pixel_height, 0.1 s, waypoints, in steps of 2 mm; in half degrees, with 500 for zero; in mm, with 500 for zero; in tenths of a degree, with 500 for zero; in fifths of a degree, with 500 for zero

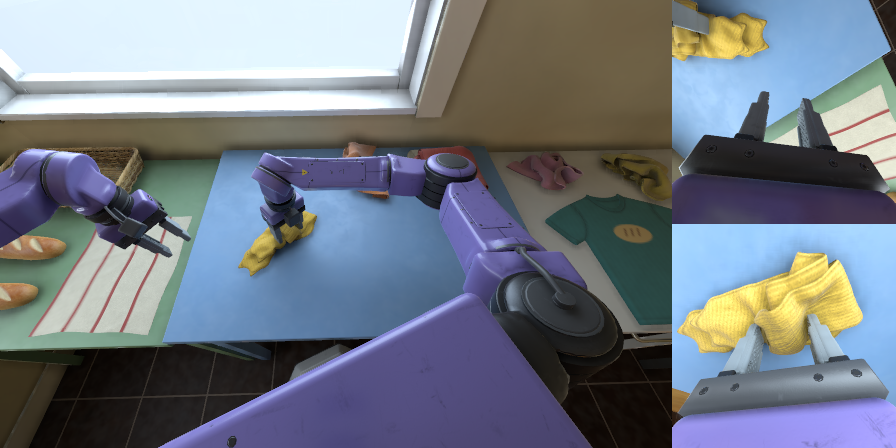R -130 581 351, -3 100 -3, 73 4 68, 58. L -348 474 257, 26 96 1, -70 20 -68, 39. Base. Head -24 57. Camera 1437, 0 84 54, 100 0 0

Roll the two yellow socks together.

R286232426499500500491 L174241481500500500500 B501500500 E501500
